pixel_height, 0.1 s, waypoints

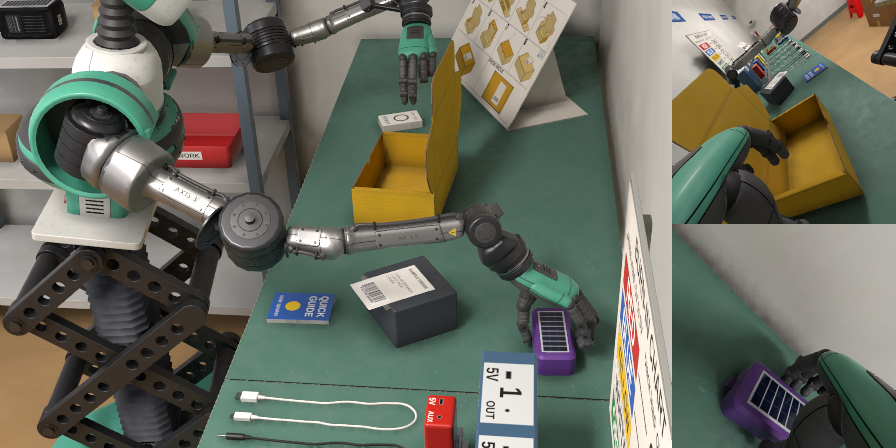R 256 954 1178, 1 99 -12, 99 -2 -10, 64, tips 15 8 124, 21 87 125, 4 88 125, -13 88 122, -28 95 107. L 83 829 1824, -3 98 -20, 9 20 98, 70, tips 15 -4 124, 24 -89 125, 7 -89 125, -10 -40 66, -22 -39 60. Base. Camera 982, -4 53 85, 100 8 0

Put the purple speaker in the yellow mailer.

R552333028500501500494t500504500i500496500m500496500r500496500l501494502 L409092152499500500501t500500500i500500500m500500500r500500499l500500500 B500500500
